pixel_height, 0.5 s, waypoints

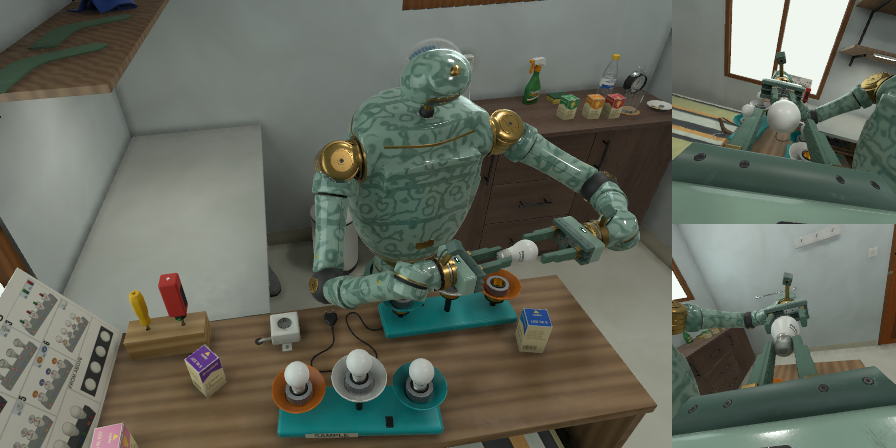R 327 655 722, 95 0 32, 32 0 -95, 26. L 412 653 746, -96 -2 -27, -27 0 96, 58. Base. Camera 949, -2 61 79, 100 3 0

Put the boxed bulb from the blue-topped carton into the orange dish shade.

R499256294500500500494 L523250295500501501500 B500500500
